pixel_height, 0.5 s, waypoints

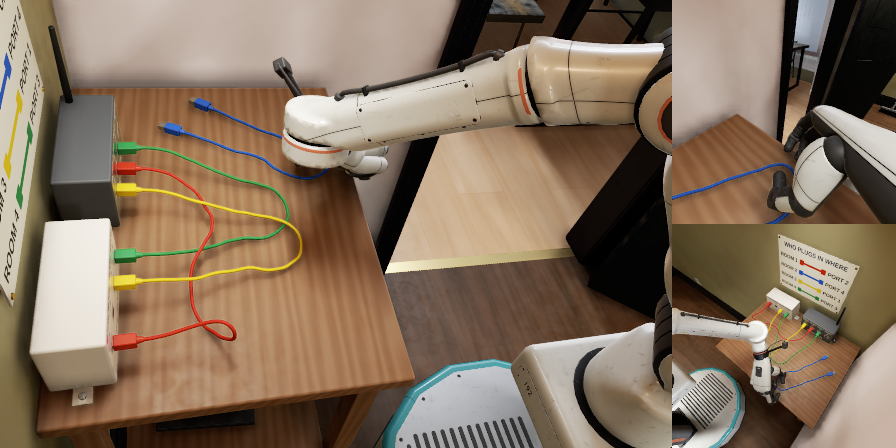R 95 703 750, -25 88 41, 85 0 52, 23, tips 24 33 156, 24 94 156, 9 62 105, -14 58 93, -30 56 84. Base. Camera 717, 12 76 64, 99 -16 0

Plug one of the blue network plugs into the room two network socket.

R328138045500500500494t501506498i500500500m500500500r500500501l500500500 B500500500
